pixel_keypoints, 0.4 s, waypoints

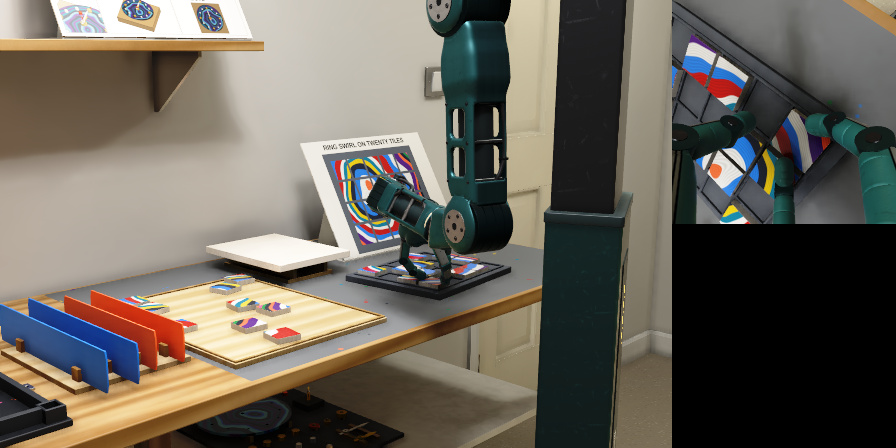R 203 94 1773, 30 80 52, -56 59 -58, 48, tips 0 -37 152, 26 15 153, -26 15 153. Base. Camera 479, 0 -98 -19

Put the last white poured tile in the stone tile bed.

R580483494603538496585572493t500499500i505502500m495503499 B500500500
